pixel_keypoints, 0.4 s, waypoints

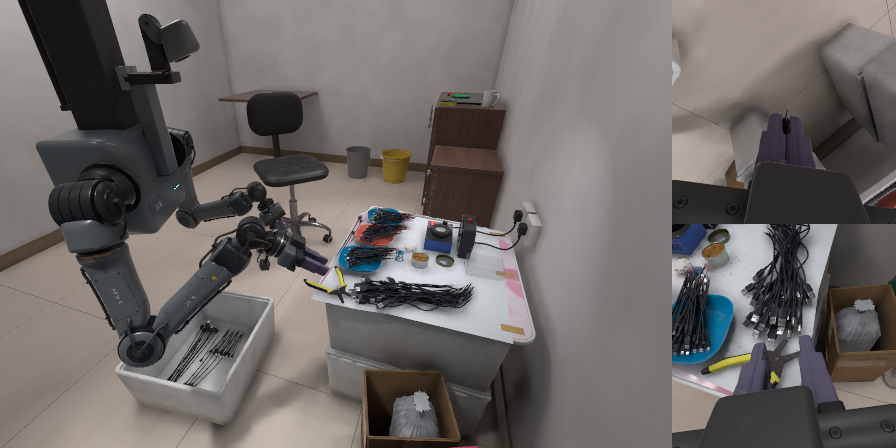R -37 113 843, 83 44 34, 9 49 -87, 28. L -212 35 1296, 45 77 45, 84 -54 8, 6. Base. Camera 1144, -1 -87 -49

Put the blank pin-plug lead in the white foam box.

R446533500 L412518462426554465423556467 B500500500
